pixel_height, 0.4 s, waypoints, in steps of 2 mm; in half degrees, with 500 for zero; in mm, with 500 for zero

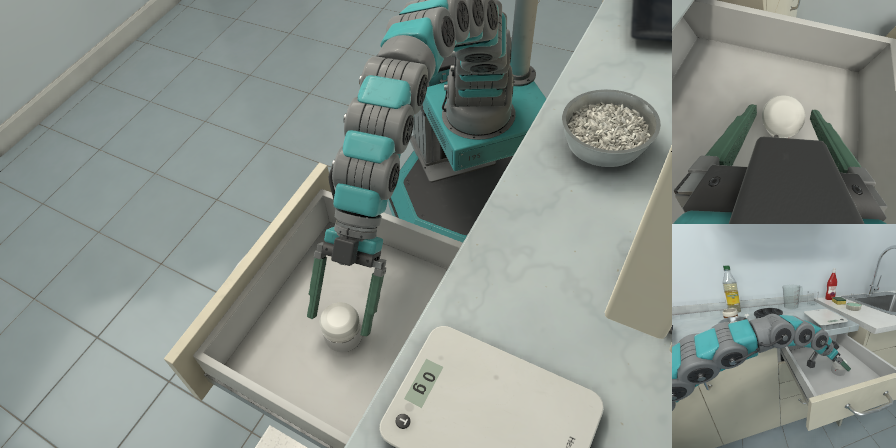R -114 842 473, -28 73 -63, -92 0 40, 80. Camera 1602, -11 78 61, 99 14 0

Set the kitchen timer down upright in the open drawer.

R340283411
